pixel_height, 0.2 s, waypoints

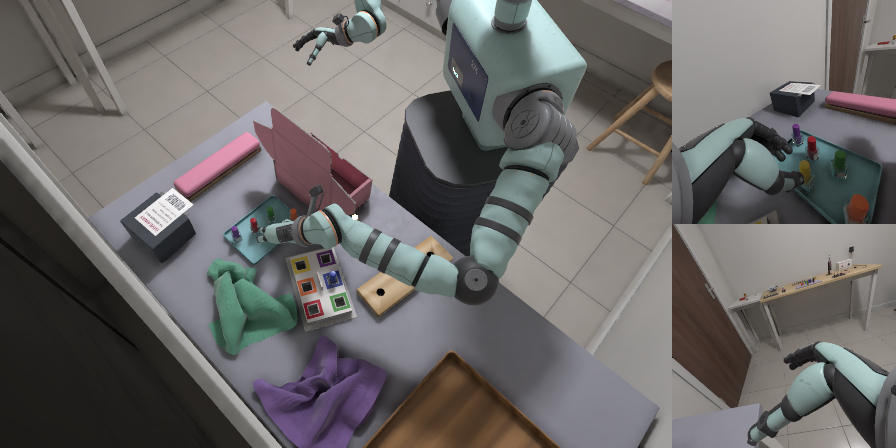R -69 833 1051, -72 54 -44, -41 18 90, 81, tips 13 -10 103, 18 89 104, 3 90 105. L -118 906 525, -18 83 53, 94 0 33, 26, tips 12 -20 105, 18 -58 106, 3 -59 106. Base. Camera 988, 2 86 51, 100 -3 0

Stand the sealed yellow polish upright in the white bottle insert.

R302053155500500500500 L273226072500500500501t500500500i499500500m500500500 B500500500
